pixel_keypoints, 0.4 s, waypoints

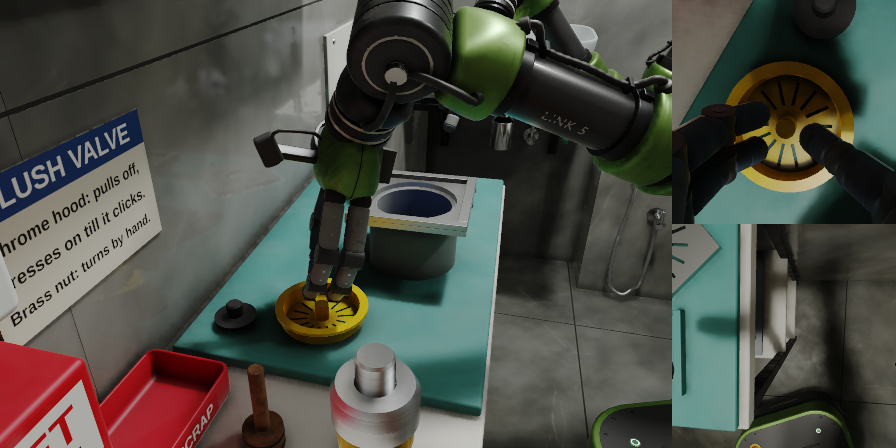R 181 -176 856, -31 85 43, 19 -39 90, 126, tips 0 -75 146, 12 74 147, -12 74 147. L -14 51 520, -21 94 27, -20 -31 93, 17, tips 0 18 146, 12 -17 147, -12 -16 147. Camera 1199, -3 -88 -47

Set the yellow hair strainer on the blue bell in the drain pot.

R646218500 L508424529478590521492617517t500500500i500500500m500500500
